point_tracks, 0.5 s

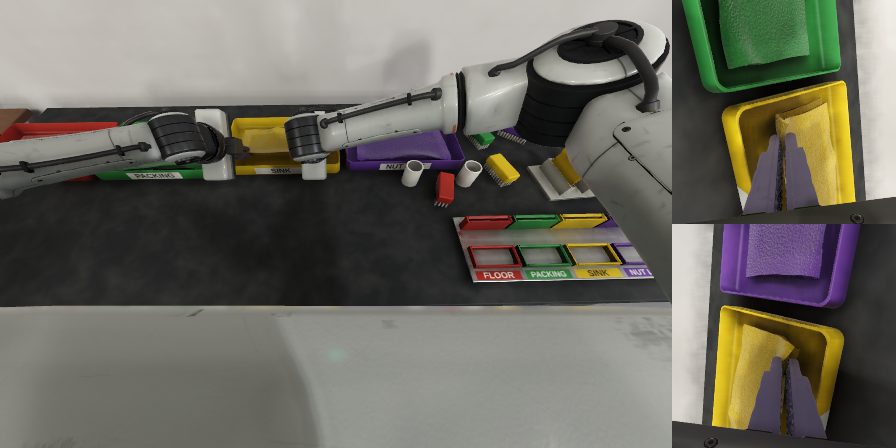R -45 -186 605, -1 -22 97, 1 97 22, 6. L -237 -184 602, -1 -22 98, -1 -98 -22, 5. Base. Head 0 60. Camera 465, 0 -50 -87
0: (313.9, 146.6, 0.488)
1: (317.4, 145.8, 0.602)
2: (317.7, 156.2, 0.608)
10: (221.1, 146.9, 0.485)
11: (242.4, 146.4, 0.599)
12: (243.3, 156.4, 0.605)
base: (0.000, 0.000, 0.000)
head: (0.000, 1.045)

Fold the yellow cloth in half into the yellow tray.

0: (313.9, 146.4, 0.488)
1: (317.3, 142.6, 0.600)
2: (317.8, 159.1, 0.609)
10: (221.2, 147.0, 0.485)
11: (242.1, 143.2, 0.598)
12: (243.6, 159.7, 0.607)
